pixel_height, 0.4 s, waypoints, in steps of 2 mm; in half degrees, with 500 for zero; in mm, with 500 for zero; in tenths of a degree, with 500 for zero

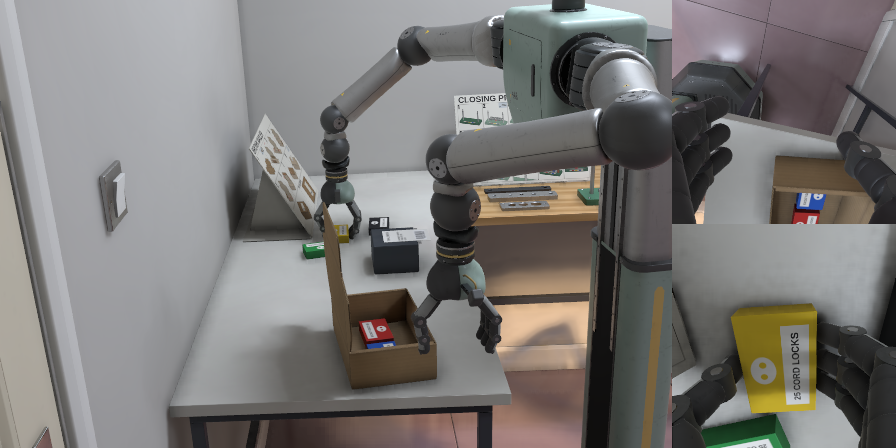R -33 778 2063, 0 100 -1, 100 0 1, 53, tips 0 -40 145, 23 32 147, 0 31 147, -23 31 147. L 160 644 1170, 0 100 0, -99 0 -16, 86, tips 0 52 145, 23 -50 147, 0 -51 147, -23 -51 147. Base. Camera 1598, -2 34 94, 100 6 0

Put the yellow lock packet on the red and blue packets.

R339227415500500500483t500512498i500494499m500495499r500494499 L454340477500500500501t500500500i500501500m500500500r500500500 B500500500
